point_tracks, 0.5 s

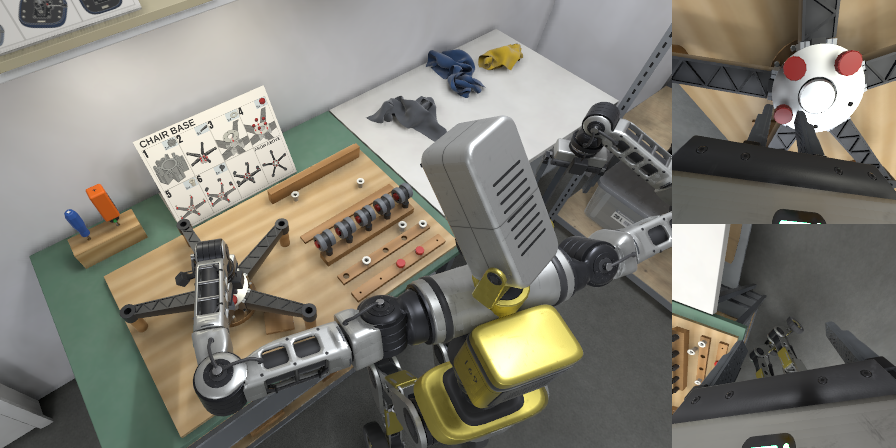R 582 -107 1137, 1 58 81, 96 23 -17, 110. L -261 185 1104, 1 58 81, 1 -81 58, 32. Base. Camera 1124, -1 -58 -81
0: (581.6, 147.9, 1.039)
1: (534.5, 176.0, 1.148)
2: (587.3, 187.0, 1.125)
10: (220.1, 273.7, 1.006)
11: (232.1, 287.8, 1.119)
12: (229.1, 306.5, 1.089)
base: (0.000, 0.000, 0.000)

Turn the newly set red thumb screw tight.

0: (581.6, 147.9, 1.039)
1: (534.6, 176.0, 1.148)
2: (587.3, 187.0, 1.125)
10: (220.1, 273.6, 1.006)
11: (230.1, 293.5, 1.110)
12: (231.1, 300.5, 1.098)
